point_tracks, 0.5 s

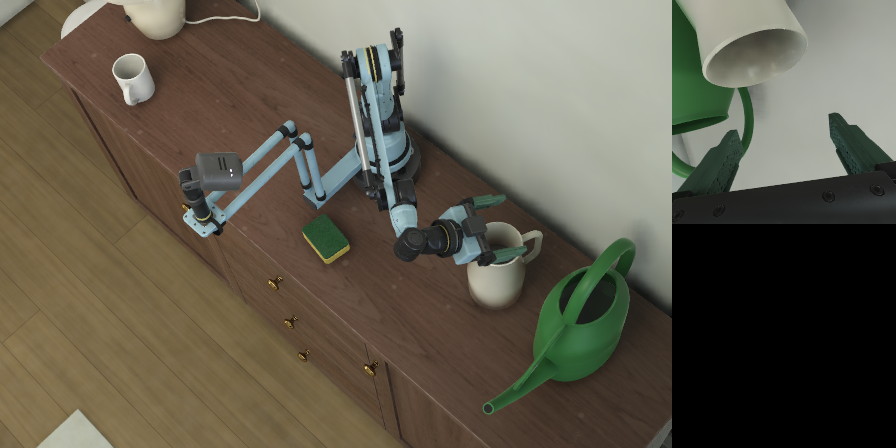R 317 3 1828, 88 -15 46, -31 -90 30, 94. Camera 1909, -11 -47 -87
0: (453.0, 235.2, 1.773)
1: (517.7, 252.9, 1.811)
2: (495.1, 197.2, 1.845)

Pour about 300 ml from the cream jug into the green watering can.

0: (410.7, 251.1, 1.836)
1: (481.6, 265.4, 1.824)
2: (464.2, 212.1, 1.874)
